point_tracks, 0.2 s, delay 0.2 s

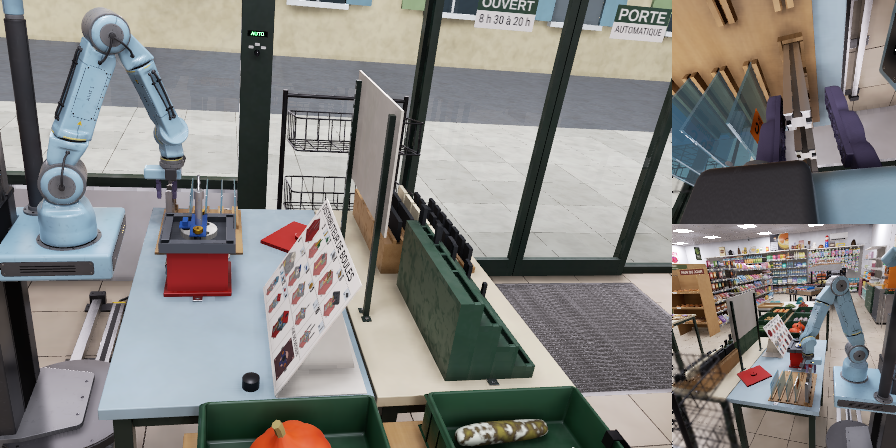R -492 -89 1762, -9 91 41, -98 -1 -19, 32. Base. Camera 1625, 9 -90 -42
0: (170.5, 155.3, 1.712)
1: (180.3, 193.5, 1.767)
2: (162.5, 193.1, 1.757)
base: (0.000, 0.000, 0.000)

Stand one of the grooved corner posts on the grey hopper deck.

0: (170.5, 155.2, 1.712)
1: (175.0, 193.4, 1.764)
2: (167.8, 193.2, 1.760)
